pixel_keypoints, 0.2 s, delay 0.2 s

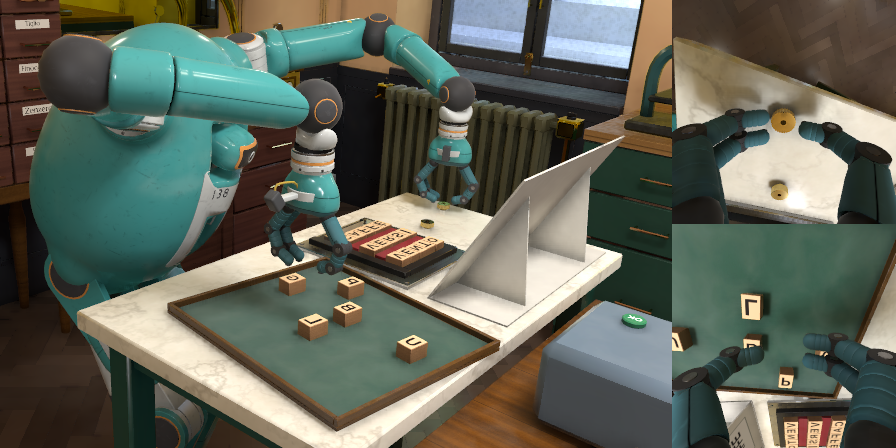R -41 63 1099, -6 94 34, -78 -26 57, 38, tips 0 -28 129, 12 26 131, -12 26 131. L 232 -46 1640, -6 93 35, 92 19 -33, 28, tips 0 23 130, 12 -22 131, -12 -22 131. Base. Camera 523, 6 -94 -34

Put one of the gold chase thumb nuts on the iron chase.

R475445500t500500500i500500500m500500500 L612394503615477503597472502t500501500i500500500m500500500
